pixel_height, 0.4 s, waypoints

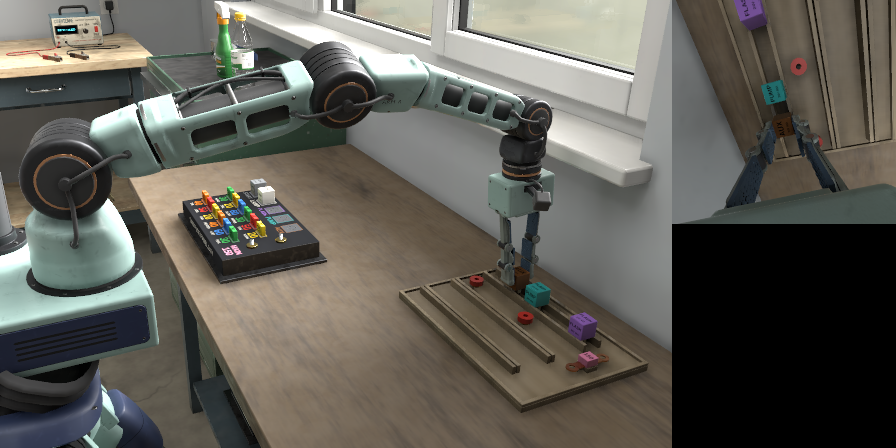R 325 583 1093, 8 100 2, -91 8 -42, 29. Base. Camera 645, 0 41 91, 100 0 0

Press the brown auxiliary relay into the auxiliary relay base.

R507237119500500500471
